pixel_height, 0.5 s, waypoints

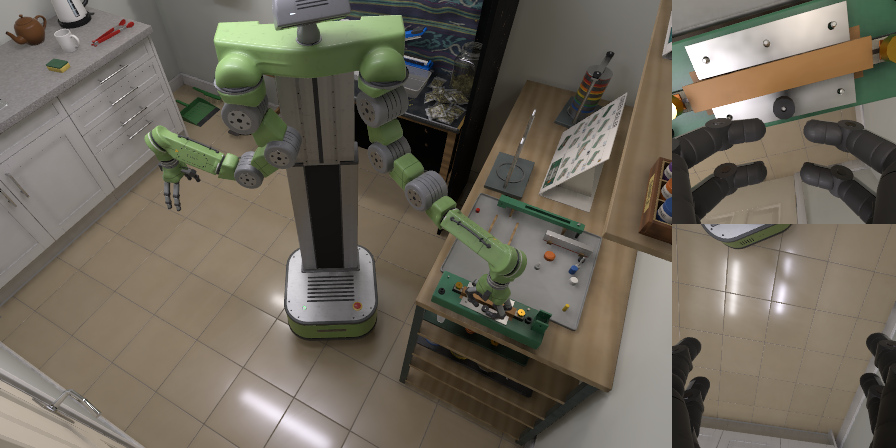R -608 1197 1105, 0 100 0, -29 0 -96, 126, tips 18 -74 147, 18 74 147, -18 74 147, -18 -74 147. L 412 1235 635, 0 100 0, 70 0 -72, 26, tips 19 21 130, 18 -21 130, -18 -20 130, -18 21 130. Base. Camera 1341, -3 79 62, 100 4 0

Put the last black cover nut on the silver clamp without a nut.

R182192142500500500500r500500500 L483306106500499500501t500501500i500500500m500500499r500500500 B484527478
